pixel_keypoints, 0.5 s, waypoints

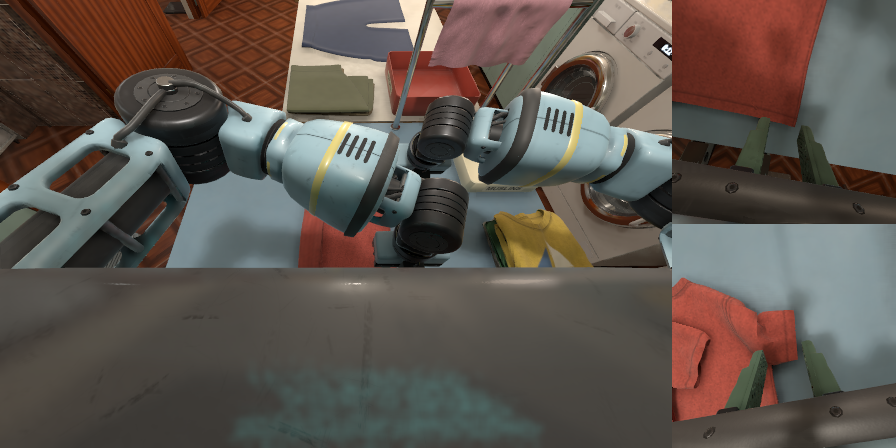R 168 -119 553, 0 13 99, 100 0 0, 39. L 121 86 457, 1 46 89, 100 -1 -1, 31. Base. Head 0 63. Camera 1318, 0 -45 -89

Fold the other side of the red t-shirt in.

R573417639552440613570443608 L570542641 B500500500
